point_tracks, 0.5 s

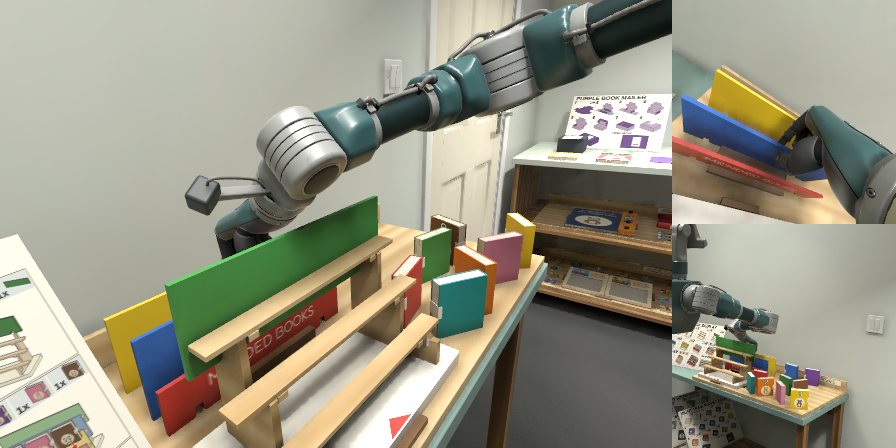R -124 84 514, -2 92 38, -72 -28 64, 1, tips 15 34 124, 16 58 126, 7 44 74, -10 41 66, -21 39 59. Base. Camera 373, -5 -94 -34
0: (236.7, 201.3, 0.468)
1: (248.4, 287.9, 0.507)
2: (239.5, 281.9, 0.521)
3: (0.015, 0.034, 0.124)
4: (0.016, 0.058, 0.126)
5: (0.007, 0.044, 0.074)
6: (-0.010, 0.041, 0.066)
7: (-0.021, 0.039, 0.059)
base: (0.000, 0.000, 0.000)

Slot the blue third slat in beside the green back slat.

0: (236.7, 204.7, 0.470)
1: (248.0, 290.6, 0.509)
2: (239.8, 284.9, 0.522)
3: (0.016, 0.042, 0.123)
4: (0.018, 0.046, 0.123)
5: (0.006, 0.044, 0.074)
6: (-0.010, 0.041, 0.065)
